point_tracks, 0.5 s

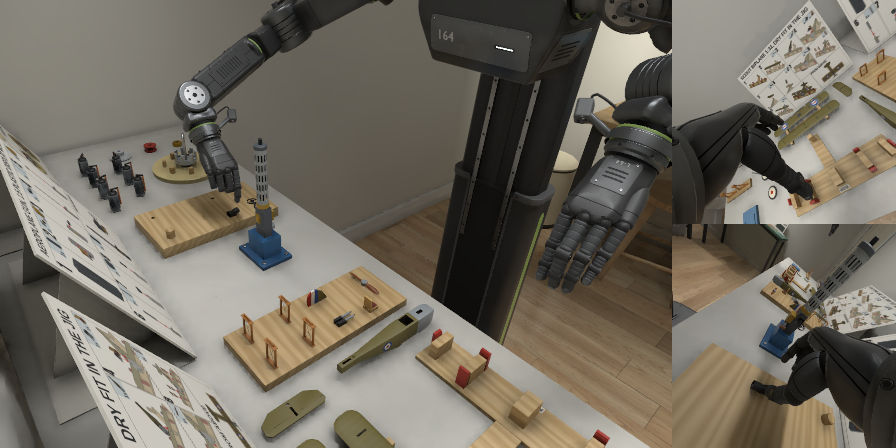R -220 -65 1007, 7 84 53, 55 41 -72, 24, tips 13 14 104, 13 65 105, 5 36 62, -8 34 55, -18 33 50. L 258 36 531, -4 84 55, 73 -35 59, 81, tips 13 10 103, 18 -89 104, 3 -90 105, -11 -90 102, -24 -88 86. Base. Camera 1384, 4 -84 -54
0: (219.8, 138.7, 0.943)
1: (226.8, 188.3, 1.023)
2: (235.0, 195.9, 0.991)
3: (0.013, 0.014, 0.104)
4: (0.013, 0.065, 0.105)
5: (0.005, 0.036, 0.062)
6: (-0.008, 0.034, 0.055)
7: (-0.018, 0.033, 0.050)
10: (605.0, 156.6, 0.465)
11: (586.3, 238.7, 0.560)
12: (545.7, 273.6, 0.501)
13: (0.013, 0.010, 0.103)
14: (0.018, -0.089, 0.104)
15: (0.003, -0.090, 0.105)
16: (-0.011, -0.090, 0.102)
17: (-0.024, -0.088, 0.086)
base: (0.000, 0.000, 0.000)

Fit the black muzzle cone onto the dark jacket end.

0: (226.0, 148.2, 0.959)
1: (224.6, 196.1, 1.036)
2: (236.7, 203.9, 1.011)
10: (605.4, 156.7, 0.465)
11: (586.6, 238.8, 0.560)
12: (546.0, 273.7, 0.501)
